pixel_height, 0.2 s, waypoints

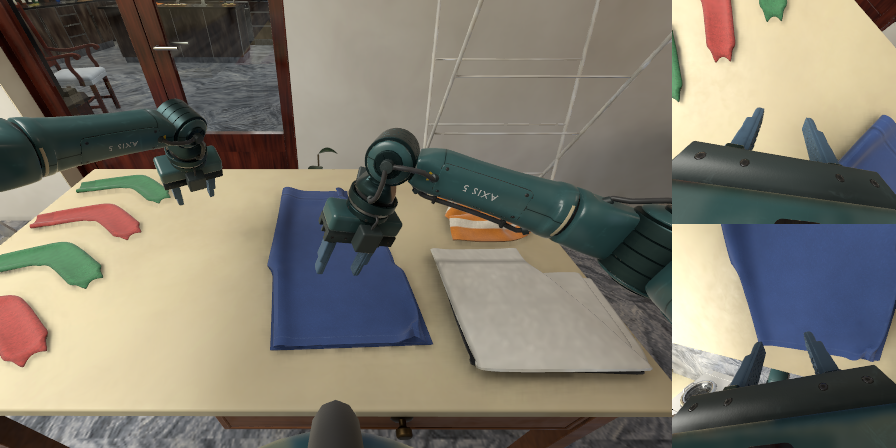R 5 375 336, -32 94 -4, 92 33 22, 55. L -313 377 550, -28 90 33, 82 5 57, 55. Base. Head 0 40. Camera 650, 0 64 76, 100 0 0

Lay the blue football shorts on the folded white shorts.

R357253273492533499503 L206197273493483481504 B500500500 E500500
